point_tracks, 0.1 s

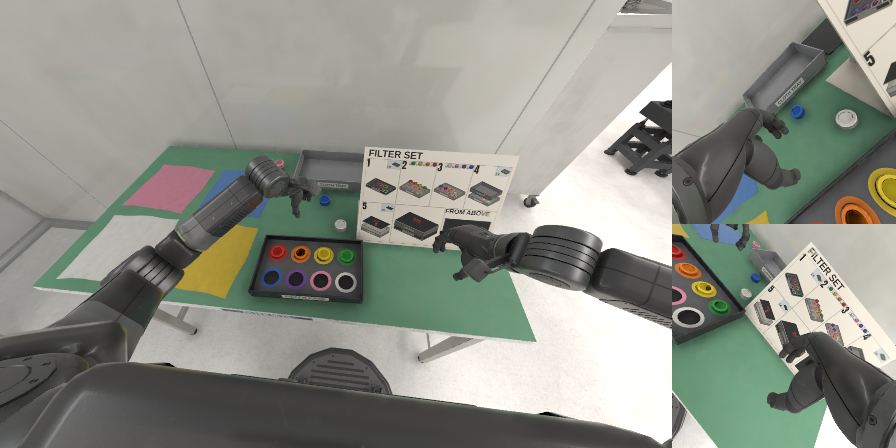R 262 87 521, -1 61 79, -25 -77 59, 58, tips 15 10 125, 24 84 126, 7 83 126, -10 40 66, -21 39 60. L -105 -57 699, 0 62 79, -28 76 -59, 58, tips 15 -10 125, 24 -83 125, 7 -84 125, -10 -40 66, -21 -39 59. Base. Head 6 52. Camera 633, 0 -61 -79
0: (473.4, 230.2, 0.425)
1: (457.4, 275.5, 0.498)
2: (438.9, 246.4, 0.544)
3: (0.015, 0.010, 0.125)
4: (0.024, 0.084, 0.126)
5: (0.007, 0.083, 0.126)
6: (-0.010, 0.040, 0.066)
7: (-0.021, 0.039, 0.060)
10: (295.8, 174.3, 0.604)
11: (296.5, 213.8, 0.676)
12: (305.6, 196.1, 0.722)
13: (0.015, -0.010, 0.125)
14: (0.024, -0.083, 0.125)
15: (0.007, -0.084, 0.125)
16: (-0.010, -0.040, 0.066)
17: (-0.021, -0.039, 0.059)
base: (0.000, 0.000, 0.000)
head: (0.105, 0.906)

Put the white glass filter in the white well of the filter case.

0: (479.7, 230.8, 0.423)
1: (463.0, 276.4, 0.495)
2: (444.1, 246.8, 0.541)
5: (0.007, 0.084, 0.126)
10: (314.2, 176.0, 0.610)
11: (313.1, 215.0, 0.681)
12: (321.2, 197.2, 0.727)
15: (0.007, -0.083, 0.125)
head: (0.107, 0.905)
